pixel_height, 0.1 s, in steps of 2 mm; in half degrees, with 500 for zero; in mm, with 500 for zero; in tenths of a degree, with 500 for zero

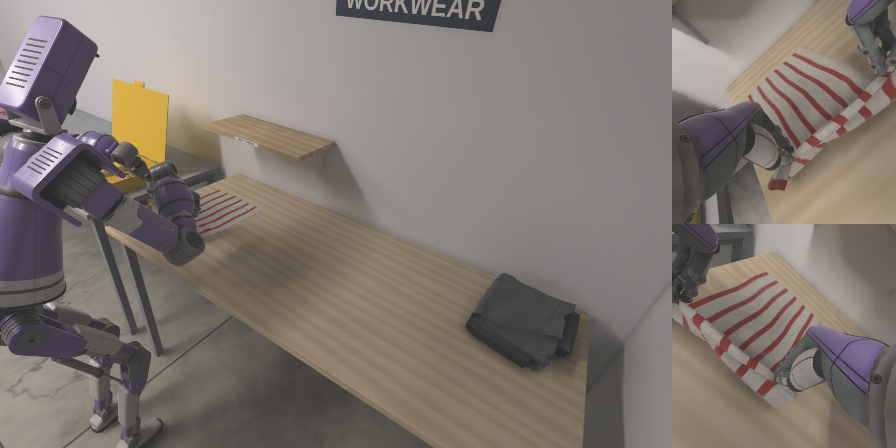R -520 737 1165, -8 99 -15, 45 17 87, 0, tips 15 45 123, 22 50 126, 5 49 126, -13 47 122. L -680 739 1277, -12 99 -12, -68 -17 -72, 0, tips 14 -39 125, 22 -51 126, 2 -48 125, -12 -47 121. Base. Camera 1639, 4 53 85, 100 -7 0

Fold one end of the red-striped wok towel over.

R192212452495500503500t504528485i498480491m500489494r500500500 L162196451495500504500t505467484i497521490m503509495r500499501 B500500500
